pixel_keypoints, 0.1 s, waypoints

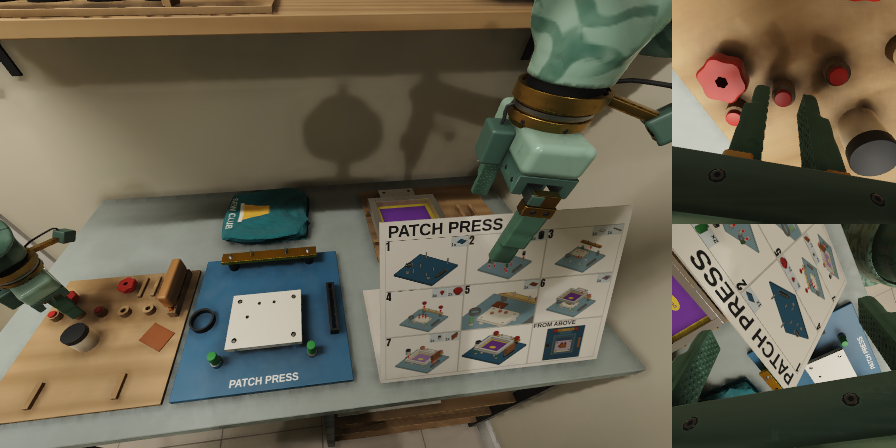R 192 -11 332, 0 71 71, -19 70 -69, 110. L -544 171 548, 0 71 70, 85 37 -37, 24. Base. Camera 551, 0 -71 -71

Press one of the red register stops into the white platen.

R705344501643440500665547501 L191577514243634511233619511 B500500500
